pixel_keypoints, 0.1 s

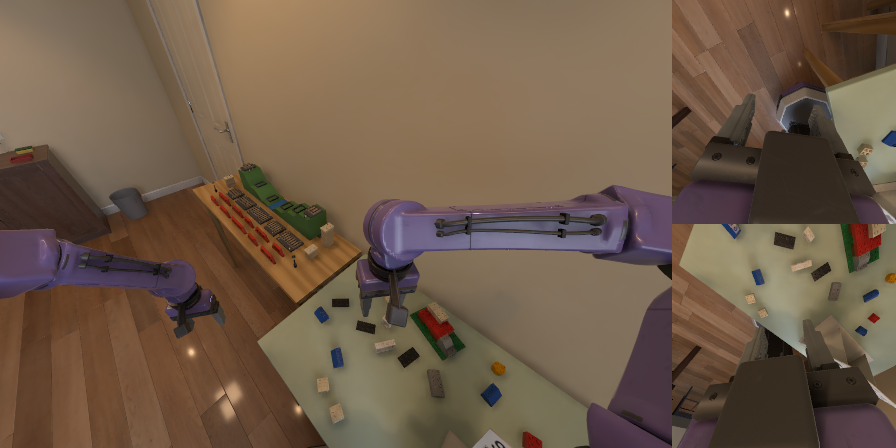R 87 163 448, 1 76 65, 99 -9 9, 49. L -369 280 638, 0 76 65, 98 -13 15, 73. Base. Camera 770, 0 -76 -65

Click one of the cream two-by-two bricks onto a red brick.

R528615606508661587539655589 L352611500 B500500500
